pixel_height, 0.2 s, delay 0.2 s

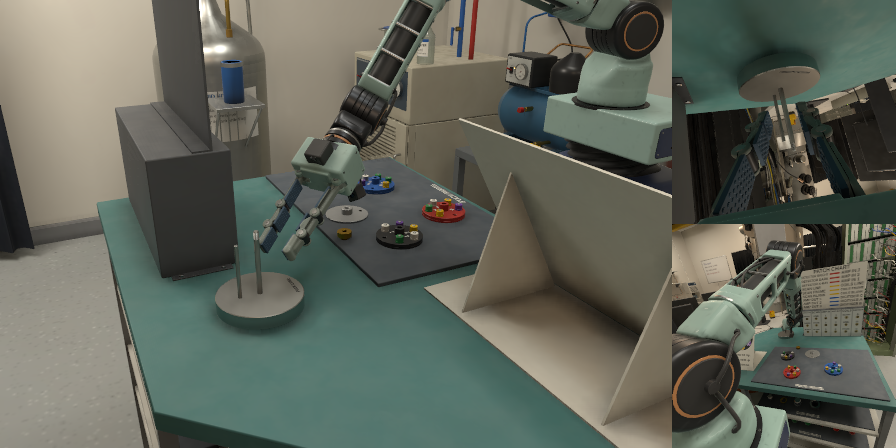R -83 385 800, -46 53 -71, 84 1 -54, 35. Base. Camera 470, 0 41 91, 100 0 0

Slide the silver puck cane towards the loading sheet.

R270257068500500500490 B500500500
